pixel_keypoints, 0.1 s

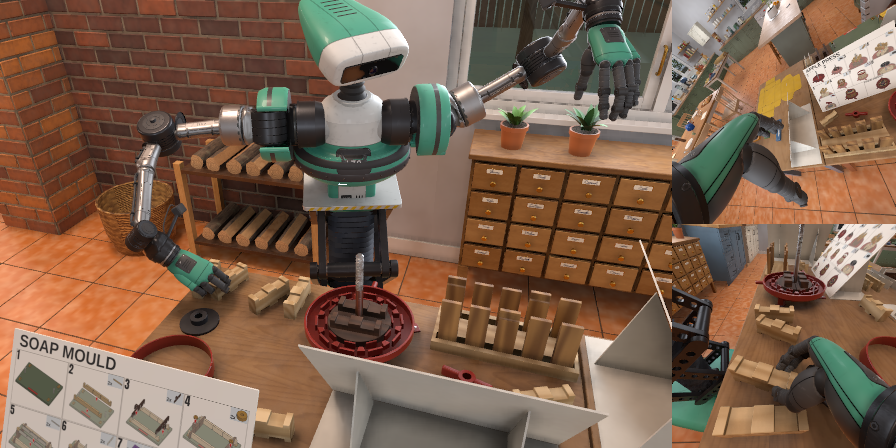R -292 147 1247, 32 52 80, 81 29 -51, 23, tips 15 27 124, 23 65 125, 6 66 125, -10 40 62, -21 40 56. L 482 -227 938, 2 86 51, -3 -51 86, 96, tips 15 12 123, 21 -106 124, 4 -106 125, -13 -107 122, -28 -104 102. Base. Camera 1598, -2 -86 -51

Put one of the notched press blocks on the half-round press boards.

R356548496379578493386584499t502521493i499488496m500491497r500500497l500500498 L770219500 B500500500
